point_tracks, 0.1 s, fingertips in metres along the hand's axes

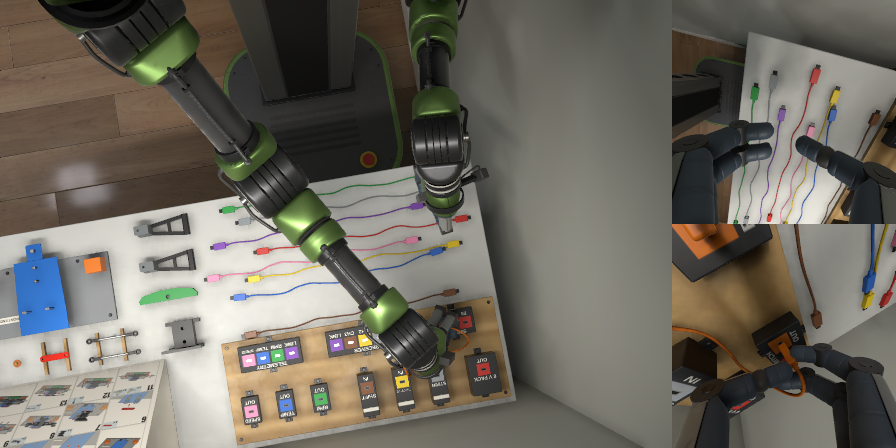R 219 202 1346, 48 -22 85, 8 -95 -30, 0, tips 0 -1 123, 12 14 134, -12 -2 125. L 177 -46 1300, -1 8 100, 31 95 -7, 21, tips 0 20 129, 12 -18 131, -12 -19 131. Base. Camera 1401, 0 -8 -100
0: (426.0, 352.0, 1.244)
1: (448.5, 333.0, 1.349)
2: (449.8, 323.5, 1.343)
3 thumb: (0.000, -0.001, 0.123)
4 index: (0.012, 0.014, 0.134)
5 middle: (-0.012, -0.002, 0.125)
10: (440.6, 190.2, 1.180)
11: (434.1, 208.8, 1.299)
12: (427.1, 187.8, 1.302)
13 thumb: (0.000, 0.020, 0.129)
14 index: (0.012, -0.018, 0.131)
15 middle: (-0.012, -0.019, 0.131)
base: (0.000, 0.000, 0.000)

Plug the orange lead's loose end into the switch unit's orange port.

0: (426.2, 351.8, 1.259)
1: (448.0, 332.1, 1.364)
2: (449.1, 322.8, 1.358)
3 thumb: (0.000, 0.016, 0.108)
4 index: (0.012, -0.014, 0.114)
5 middle: (-0.012, -0.012, 0.118)
10: (440.8, 190.7, 1.181)
11: (434.2, 209.2, 1.299)
12: (427.3, 188.2, 1.302)
